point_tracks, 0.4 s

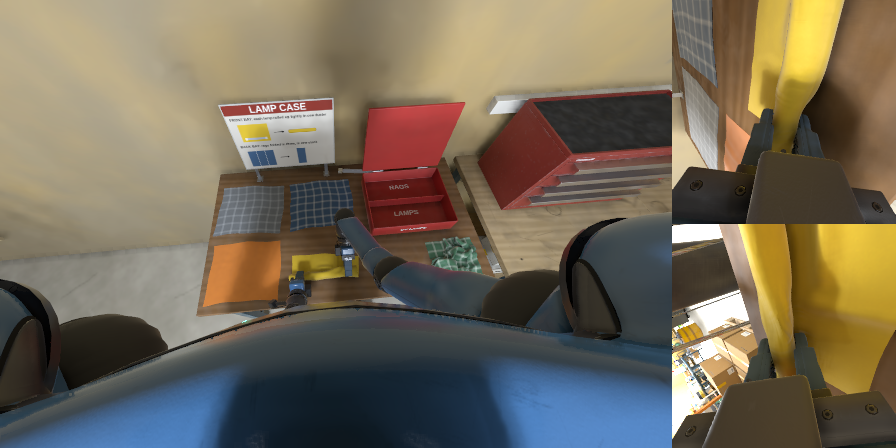R 48 189 903, 7 95 31, -7 -31 95, 24. L -141 212 892, -7 -31 95, 7 95 31, 24. Base. Head -6 63. Camera 920, 0 -46 -89
0: (345.3, 242.5, 0.865)
1: (347.7, 272.7, 0.882)
2: (346.4, 267.2, 0.924)
10: (296.8, 294.8, 0.778)
11: (300.4, 281.2, 0.898)
12: (299.0, 271.4, 0.885)
base: (0.000, 0.000, 0.000)
head: (-0.102, 1.098)

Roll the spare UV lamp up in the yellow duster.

0: (345.3, 242.4, 0.865)
1: (348.0, 273.7, 0.874)
2: (346.1, 266.3, 0.930)
10: (296.8, 294.8, 0.778)
11: (300.3, 280.6, 0.898)
12: (299.1, 271.9, 0.885)
